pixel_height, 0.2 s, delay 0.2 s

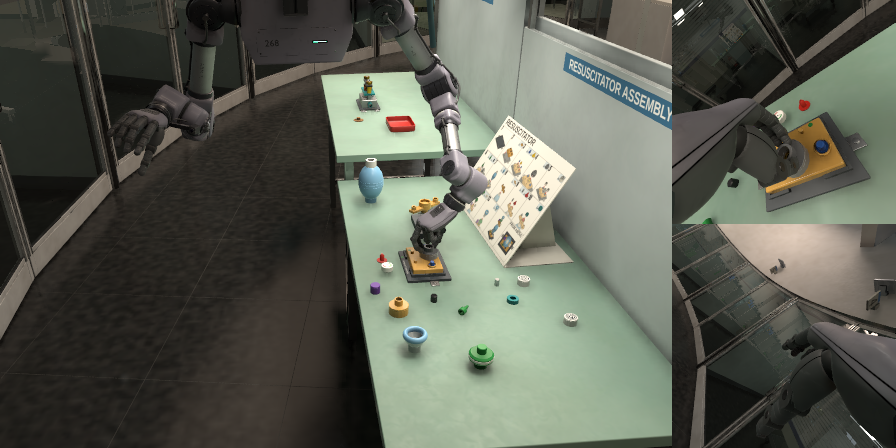R -428 444 1192, -27 65 -70, 16 -69 -70, 96, tips 15 -12 123, 26 105 124, 5 106 125, -16 106 122, -40 102 103. L 250 848 1520, 0 100 1, 98 0 20, 24, tips 19 -31 123, 22 -64 124, 5 -75 125, -12 -43 56, -28 -40 51. Base. Camera 916, -1 45 89, 100 2 0

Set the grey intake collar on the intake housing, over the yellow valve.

R137159473500500500500 L429247062499600500485t498480493i499507498m500515496r500500500l500501501 B500500500
